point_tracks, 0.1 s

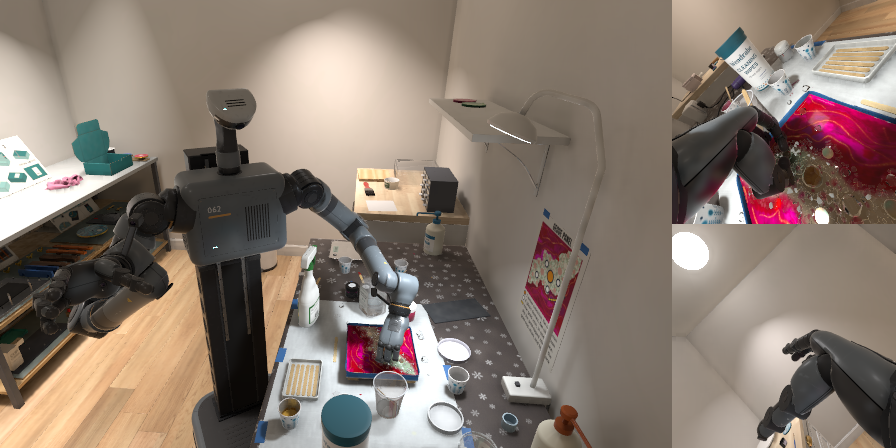R -333 101 554, 73 24 -64, -67 4 -74, 96, tips 17 -13 122, 29 106 123, 6 107 125, -18 107 121. L 146 397 1150, -2 90 43, 34 -40 85, 0, tips 17 -33 108, 25 -55 109, 6 -44 69, -13 -41 62. Base. Camera 881, 2 -91 -42
0: (75.6, 267.8, 0.631)
1: (143.1, 287.3, 0.597)
2: (51.7, 301.5, 0.511)
3: (0.017, -0.013, 0.122)
4: (0.029, 0.106, 0.123)
5: (0.006, 0.107, 0.125)
6: (-0.018, 0.107, 0.121)
10: (387.5, 325.2, 1.099)
11: (385.3, 355.0, 1.159)
12: (383.7, 359.8, 1.142)
13: (0.017, -0.033, 0.108)
14: (0.025, -0.055, 0.109)
15: (0.006, -0.044, 0.069)
16: (-0.013, -0.041, 0.062)
base: (0.000, 0.000, 0.000)

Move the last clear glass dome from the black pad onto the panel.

0: (75.6, 267.8, 0.631)
1: (143.1, 287.4, 0.597)
2: (51.7, 301.6, 0.511)
10: (387.4, 325.9, 1.101)
11: (385.2, 355.6, 1.161)
12: (383.6, 360.3, 1.144)
13: (0.018, -0.036, 0.107)
14: (0.025, -0.053, 0.108)
